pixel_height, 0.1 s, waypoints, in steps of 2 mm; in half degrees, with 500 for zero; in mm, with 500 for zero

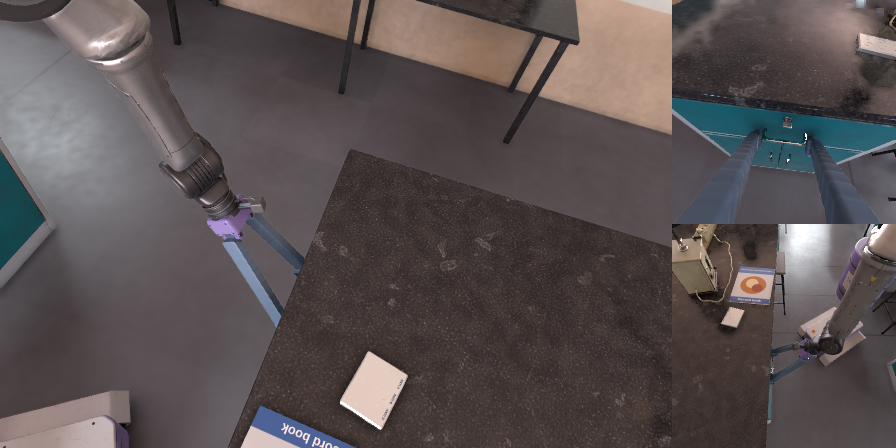R 32 955 490, 52 84 -17, -28 -1 -96, 113. Camera 1703, 11 80 60, 99 -13 0

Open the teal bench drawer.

R269287373501500500491
